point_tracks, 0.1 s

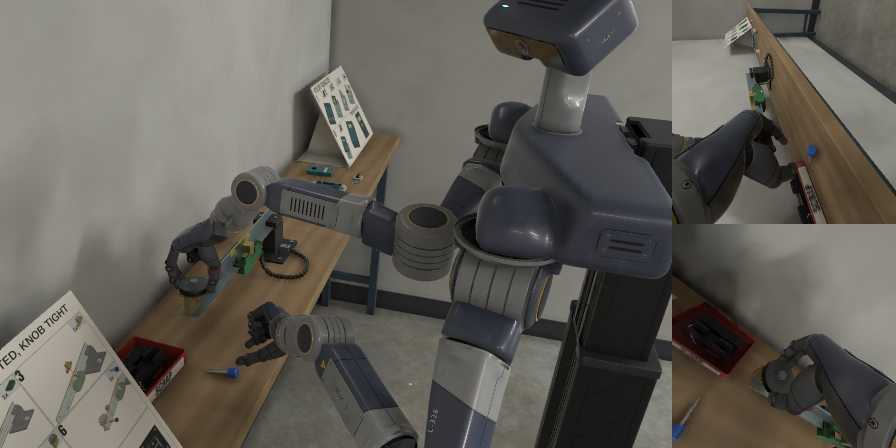R -263 109 1092, -8 88 46, -97 -18 17, 43, tips 16 16 124, 24 74 125, 6 73 125, -10 43 56, -22 41 51. L -155 222 1028, -81 46 37, -17 42 -89, 19, tips 15 -23 124, 16 -70 126, 6 -43 75, -10 -40 66, -22 -39 60. Base. Camera 721, 5 -90 -44
0: (191.2, 224.6, 1.037)
1: (209.0, 285.0, 1.086)
2: (177.8, 278.5, 1.097)
3: (0.016, 0.016, 0.124)
4: (0.024, 0.074, 0.125)
5: (0.006, 0.073, 0.125)
6: (-0.010, 0.043, 0.056)
7: (-0.022, 0.041, 0.051)
10: (300.4, 322.9, 0.983)
11: (243.0, 356.8, 1.011)
12: (249.7, 343.2, 1.045)
13: (0.015, -0.023, 0.124)
14: (0.016, -0.070, 0.126)
15: (0.006, -0.043, 0.075)
16: (-0.010, -0.040, 0.066)
17: (-0.022, -0.039, 0.060)
base: (0.000, 0.000, 0.000)

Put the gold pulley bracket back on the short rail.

0: (191.5, 224.3, 1.037)
1: (205.8, 284.0, 1.088)
2: (181.8, 278.9, 1.096)
3: (0.017, 0.038, 0.120)
4: (0.023, 0.062, 0.123)
5: (0.006, 0.061, 0.122)
7: (-0.021, 0.041, 0.052)
10: (301.4, 322.9, 0.986)
11: (243.7, 356.1, 1.014)
12: (250.4, 342.5, 1.048)
14: (0.015, -0.070, 0.126)
17: (-0.021, -0.039, 0.059)
